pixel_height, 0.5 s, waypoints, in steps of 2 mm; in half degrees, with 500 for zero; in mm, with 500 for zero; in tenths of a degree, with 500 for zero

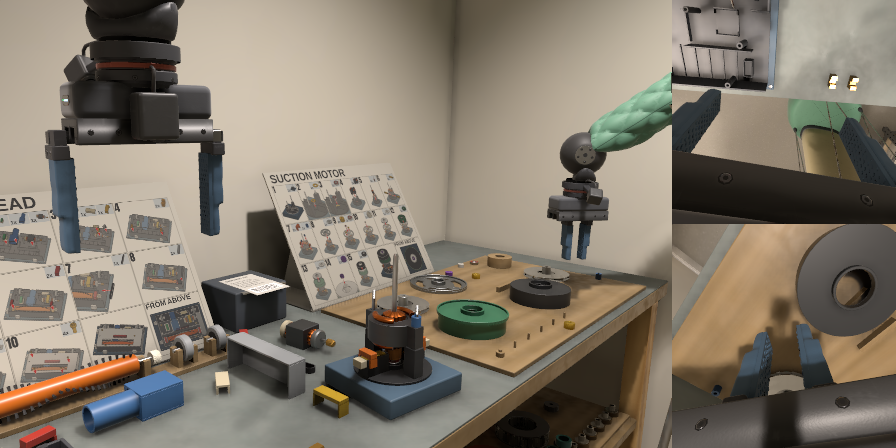R 504 281 1189, 0 100 -1, -98 0 -17, 24. L -163 97 489, 0 100 0, 79 0 62, 110. Base. Camera 1204, 0 18 98, 100 -1 0

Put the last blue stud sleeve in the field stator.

R600253445501517500500 L146227554
